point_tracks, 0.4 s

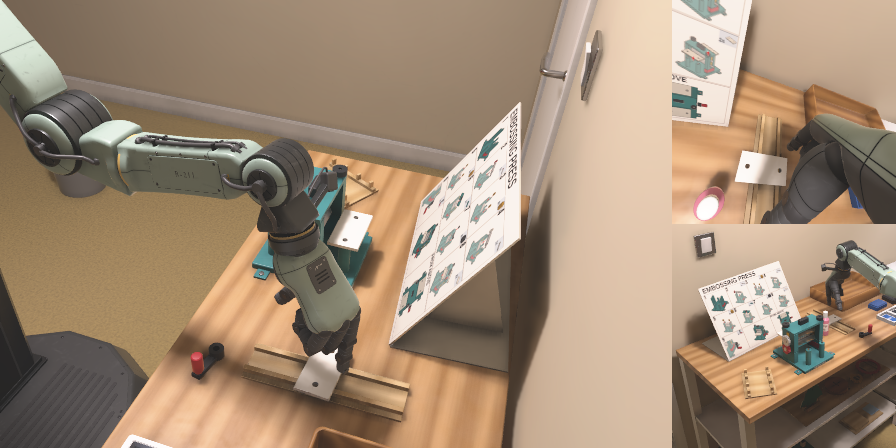R -33 154 898, -25 62 75, 66 67 -33, 82, tips 20 -13 147, 19 122 149, 8 53 90, -13 48 79. Camera 774, 5 -79 -61
0: (333.1, 284.5, 0.808)
1: (290.0, 304.3, 0.915)
2: (335.9, 355.5, 0.881)
3: (0.020, -0.013, 0.147)
4: (0.019, 0.122, 0.149)
5: (0.008, 0.053, 0.090)
6: (-0.013, 0.048, 0.079)

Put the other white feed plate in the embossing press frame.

0: (316.5, 281.8, 0.815)
1: (306.8, 302.7, 0.936)
2: (322.3, 361.4, 0.871)
3: (0.019, -0.013, 0.148)
4: (0.019, 0.125, 0.148)
5: (0.008, 0.053, 0.089)
6: (-0.013, 0.048, 0.080)
